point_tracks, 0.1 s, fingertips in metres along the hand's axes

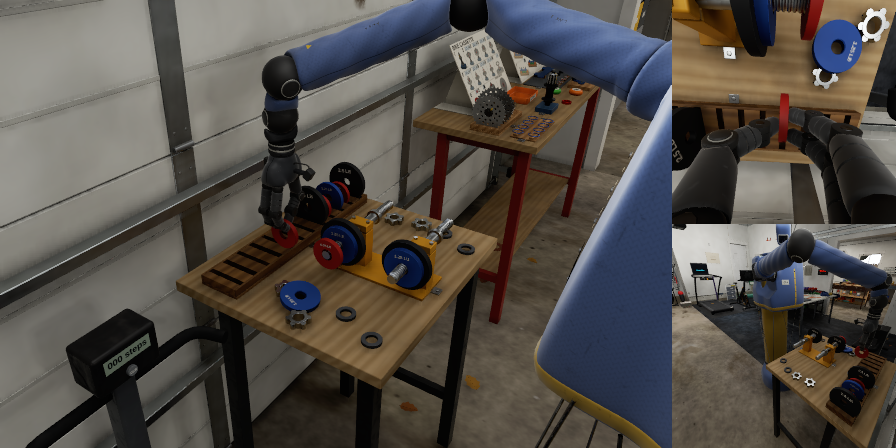R -125 -9 1396, -2 86 51, -56 41 -71, 6, tips 0 -15 176, 15 13 178, -15 13 178. Base. Camera 831, 1 -86 -50
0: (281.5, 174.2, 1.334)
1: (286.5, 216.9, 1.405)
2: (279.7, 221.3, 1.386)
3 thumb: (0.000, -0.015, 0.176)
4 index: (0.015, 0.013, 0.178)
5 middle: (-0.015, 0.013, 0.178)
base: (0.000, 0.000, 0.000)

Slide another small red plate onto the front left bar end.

0: (290.5, 180.6, 1.276)
1: (294.6, 225.5, 1.344)
2: (289.3, 229.2, 1.330)
3 thumb: (0.000, 0.005, 0.167)
4 index: (0.015, -0.004, 0.171)
5 middle: (-0.015, -0.003, 0.171)
